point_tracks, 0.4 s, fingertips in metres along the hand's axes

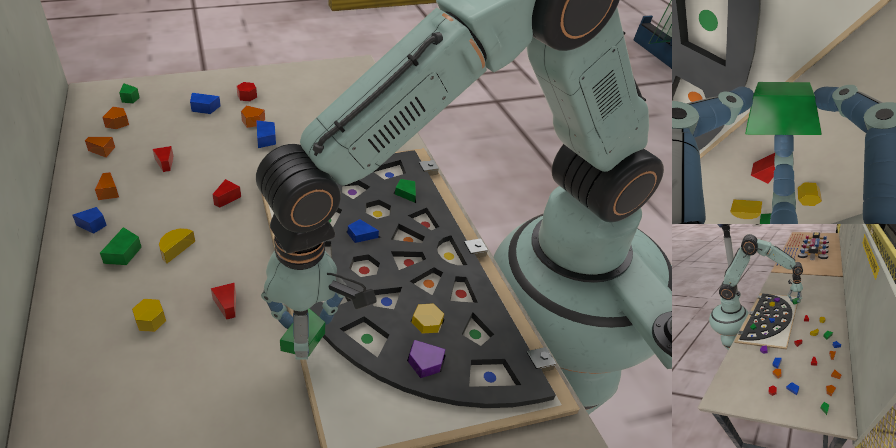R -46 142 801, -2 72 69, -85 35 -39, 46, tips 0 -35 146, 30 18 147, -19 11 146. Base. Camera 742, 2 -73 -69
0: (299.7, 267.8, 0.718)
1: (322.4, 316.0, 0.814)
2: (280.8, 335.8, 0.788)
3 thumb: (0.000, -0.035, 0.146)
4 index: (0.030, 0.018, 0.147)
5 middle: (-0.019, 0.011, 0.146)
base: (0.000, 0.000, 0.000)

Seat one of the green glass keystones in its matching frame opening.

0: (333.7, 260.5, 0.730)
1: (340.1, 305.3, 0.830)
2: (326.2, 332.3, 0.796)
3 thumb: (0.000, -0.027, 0.144)
4 index: (0.019, 0.010, 0.143)
5 middle: (-0.009, 0.006, 0.141)
